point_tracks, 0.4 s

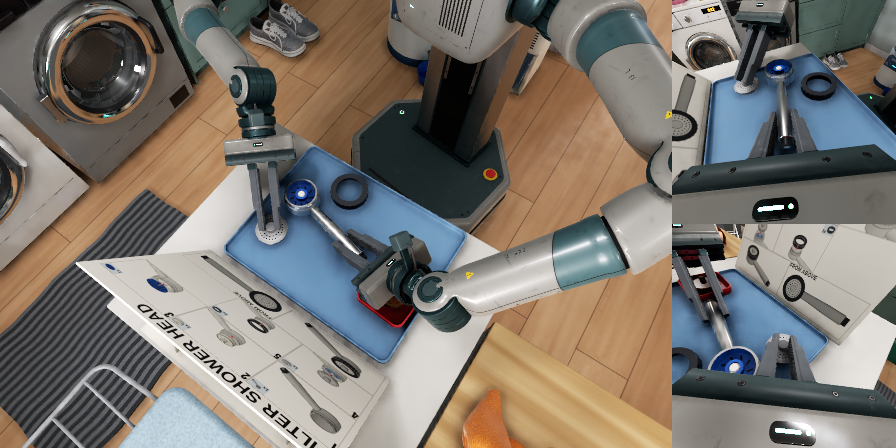R -129 0 864, 10 98 14, -100 10 0, 18. L 20 35 847, -51 -30 80, 75 -61 25, 26. Base. Camera 806, -4 -43 -90
0: (261.2, 160.7, 0.847)
1: (278.5, 221.8, 0.864)
2: (259.0, 223.7, 0.864)
10: (383.6, 264.7, 0.750)
11: (354.5, 233.7, 0.853)
12: (336.6, 248.7, 0.841)
base: (0.000, 0.000, 0.000)

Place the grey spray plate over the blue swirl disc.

0: (263.1, 141.8, 0.815)
1: (275.5, 206.4, 0.829)
2: (264.6, 207.3, 0.829)
10: (383.6, 264.8, 0.750)
11: (349.5, 238.0, 0.849)
12: (341.7, 244.6, 0.844)
